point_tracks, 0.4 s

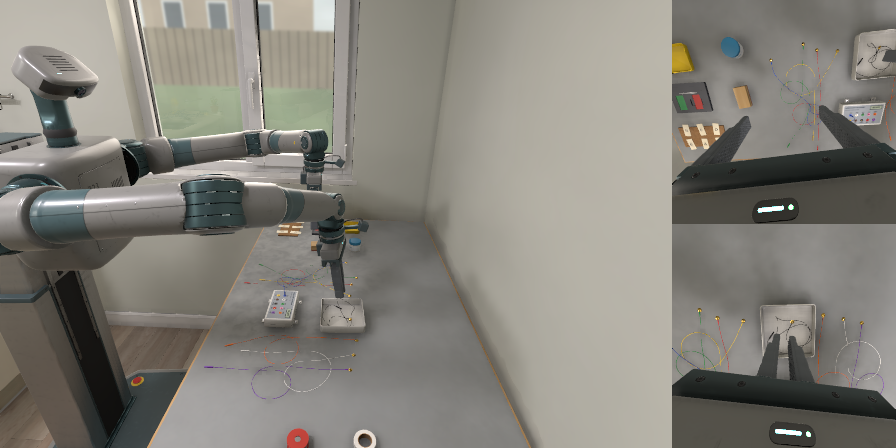R 12 191 981, 12 91 40, -16 41 -90, 16. L -74 -23 1180, -3 91 42, 5 42 -90, 128. Camera 676, 2 -91 -42
0: (334.0, 253.0, 0.933)
1: (340.0, 286.2, 0.997)
2: (338.1, 293.6, 0.965)
10: (313.4, 182.8, 1.129)
11: (313.4, 225.4, 1.113)
12: (313.5, 208.0, 1.247)

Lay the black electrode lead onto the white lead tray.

0: (310.9, 249.8, 0.833)
1: (318.9, 286.7, 0.897)
2: (316.1, 295.0, 0.865)
10: (313.3, 182.8, 1.128)
11: (313.3, 225.5, 1.112)
12: (313.4, 207.9, 1.246)
